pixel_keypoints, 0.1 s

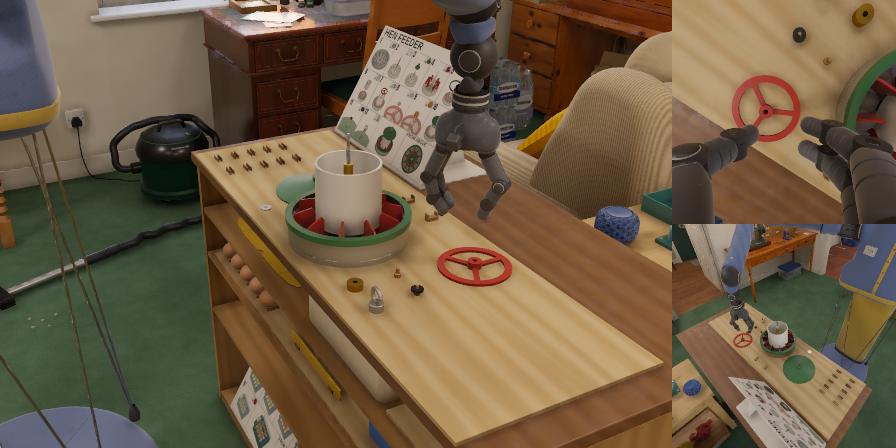R 221 -35 1340, 0 89 46, -86 -23 45, 46, tips 0 -41 177, 15 28 178, -15 28 178. Base. Camera 706, -1 -89 -46

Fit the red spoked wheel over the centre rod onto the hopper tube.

R642413507651511508623500505t500512500i500497500m500497500 B500500500
